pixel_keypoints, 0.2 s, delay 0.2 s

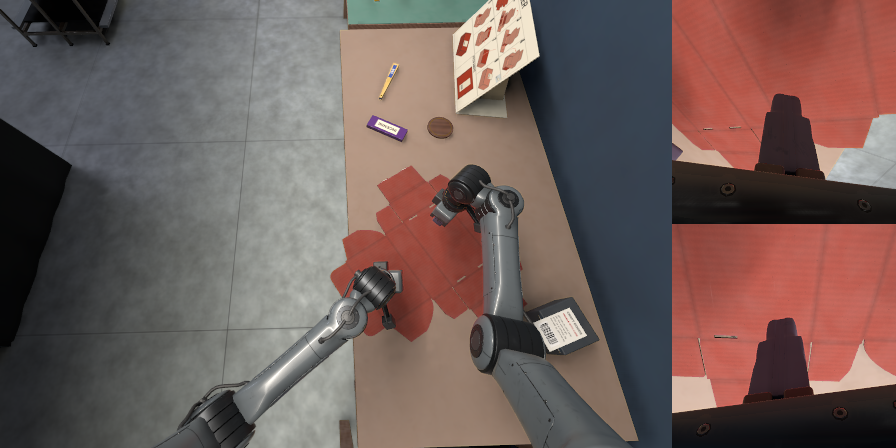R 295 -12 866, 0 36 93, -70 67 -26, 0. L 135 140 804, 28 6 96, -96 6 28, 0. Base. Head 0 69. Camera 925, 0 -36 -93

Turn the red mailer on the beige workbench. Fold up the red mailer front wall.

R617462499605485501599495498 L543583500546575500553575500 B591472433
